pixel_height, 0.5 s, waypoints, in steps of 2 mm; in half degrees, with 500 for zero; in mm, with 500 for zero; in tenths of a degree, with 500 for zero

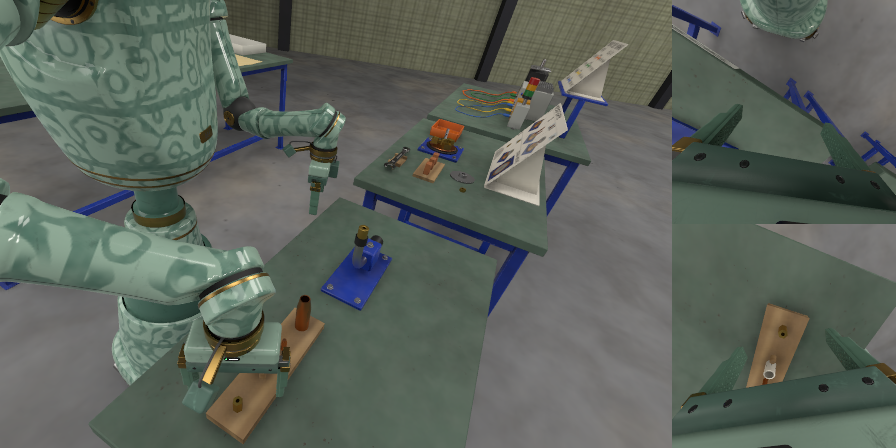R -73 488 255, 0 100 0, -100 0 -6, 110. L 17 480 780, 0 100 0, 11 0 99, 110. Base. Camera 1376, 8 58 81, 99 -14 0

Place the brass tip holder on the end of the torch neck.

R237390439500501500449 L316198448 B500500500
